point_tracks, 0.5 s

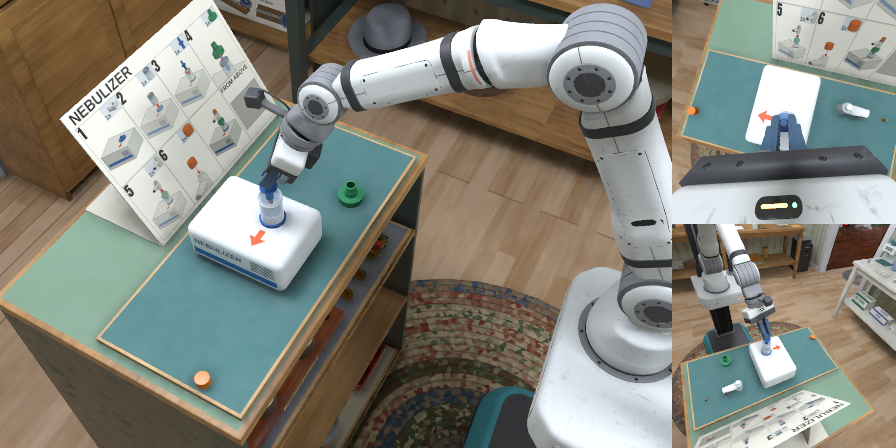R -112 -78 1205, -45 48 75, 17 -78 60, 10. Camera 1105, -1 -62 -79
0: (297.2, 134.6, 1.115)
1: (265.2, 182.9, 1.196)
2: (269.5, 169.4, 1.214)

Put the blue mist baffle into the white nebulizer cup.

0: (297.5, 136.0, 1.118)
1: (266.3, 181.7, 1.202)
2: (269.1, 172.8, 1.214)
